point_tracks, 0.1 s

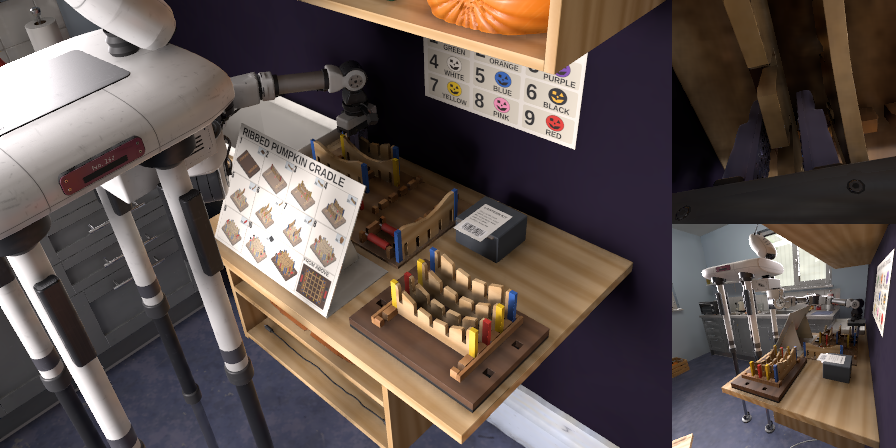R 68 -210 1865, 11 78 62, -72 49 -49, 20. Base. Camera 1034, -11 -78 -62
0: (355.1, 110.1, 1.791)
1: (364.1, 144.9, 1.875)
2: (354.1, 151.0, 1.855)
base: (0.000, 0.000, 0.000)

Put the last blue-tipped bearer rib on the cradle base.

0: (355.3, 112.8, 1.796)
1: (364.3, 147.3, 1.880)
2: (354.4, 153.5, 1.860)
